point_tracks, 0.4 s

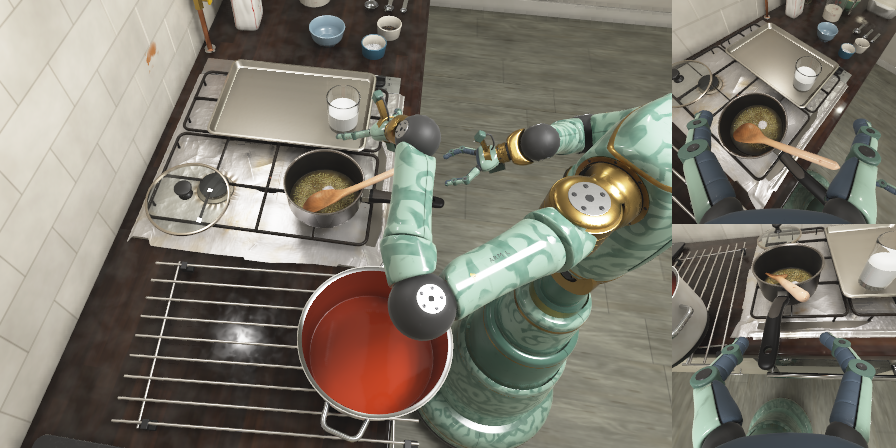R 223 -109 978, -85 23 47, 8 -83 56, 57, tips 0 -34 96, 0 34 97. L 57 -179 883, -37 -30 88, 88 -42 22, 83, tips 0 60 90, 0 -59 91. Camera 952, 0 -53 -85
0: (509.8, 149.9, 0.922)
1: (448.7, 183.2, 0.957)
2: (447.0, 153.4, 0.999)
3: (0.000, -0.034, 0.096)
4: (0.000, 0.034, 0.097)
10: (399.6, 132.0, 0.777)
11: (391.8, 112.0, 0.894)
12: (341.7, 133.7, 0.871)
13: (0.000, 0.060, 0.090)
14: (0.000, -0.059, 0.091)

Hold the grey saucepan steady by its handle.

0: (507.8, 173.1, 0.940)
1: (448.8, 205.9, 0.980)
2: (448.0, 176.3, 1.024)
10: (396.9, 115.1, 0.862)
11: (387.9, 100.2, 0.981)
12: (343.0, 119.7, 0.954)
